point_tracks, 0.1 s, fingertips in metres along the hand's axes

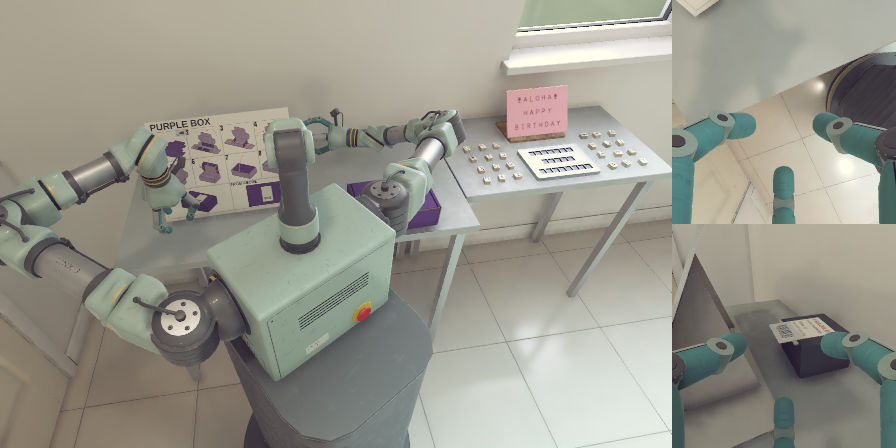R -105 -291 1372, -97 -10 24, 26 -25 93, 65, tips 0 -40 147, 35 20 147, -36 21 147. L -402 -14 1044, -6 58 82, 97 -16 18, 50, tips 0 33 146, 28 -16 146, -28 -16 146. Base. Camera 1724, -2 -70 -72
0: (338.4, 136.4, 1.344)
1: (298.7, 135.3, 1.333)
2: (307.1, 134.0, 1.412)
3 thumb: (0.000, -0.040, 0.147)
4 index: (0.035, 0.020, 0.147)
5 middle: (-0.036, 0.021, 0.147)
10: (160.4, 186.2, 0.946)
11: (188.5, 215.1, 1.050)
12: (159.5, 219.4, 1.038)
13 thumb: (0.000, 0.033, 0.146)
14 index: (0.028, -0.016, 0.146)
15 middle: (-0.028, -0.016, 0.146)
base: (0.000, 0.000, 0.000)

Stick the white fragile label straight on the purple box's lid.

0: (326.3, 140.8, 1.367)
1: (288.3, 139.9, 1.365)
2: (295.0, 138.6, 1.425)
3 thumb: (0.000, -0.027, 0.147)
4 index: (0.024, 0.013, 0.147)
5 middle: (-0.025, 0.015, 0.147)
10: (160.4, 186.2, 0.946)
11: (188.5, 215.1, 1.051)
12: (159.3, 219.4, 1.038)
14 index: (0.029, -0.017, 0.146)
15 middle: (-0.028, -0.017, 0.146)
